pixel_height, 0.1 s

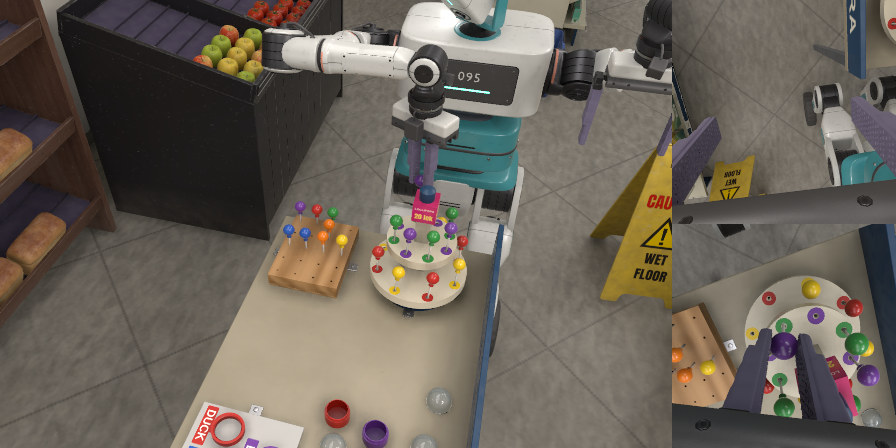R 177 815 1006, 4 100 -3, 73 -5 -68, 24. L 530 674 942, 0 100 0, -97 0 25, 128. Base. Camera 1027, 0 68 73, 100 0 0

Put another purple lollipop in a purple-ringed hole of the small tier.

R436182216498494498496 L621141353500500500500 B500500500
